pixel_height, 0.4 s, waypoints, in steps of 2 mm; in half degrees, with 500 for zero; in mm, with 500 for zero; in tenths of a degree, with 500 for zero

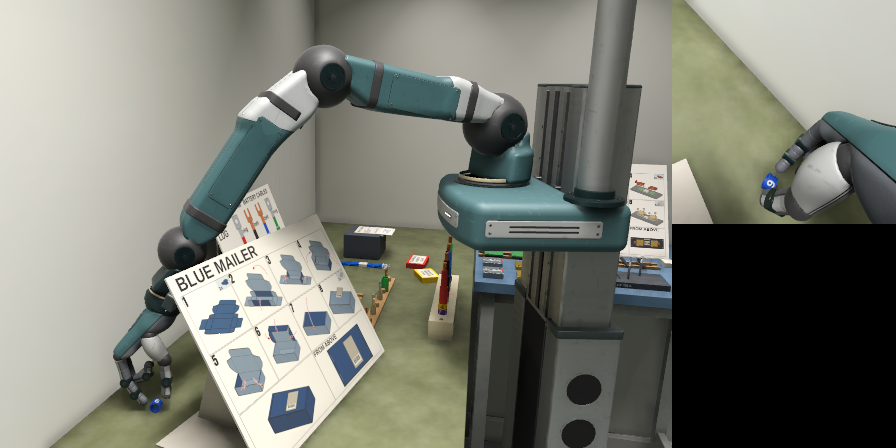R -291 489 815, 29 94 -16, -95 30 1, 13, tips 15 27 125, 16 66 126, 6 44 74. Base. Camera 1339, 0 25 97, 100 0 0

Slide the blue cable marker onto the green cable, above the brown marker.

R153399419500500500499t500500500i500500500m500499500 B500500500
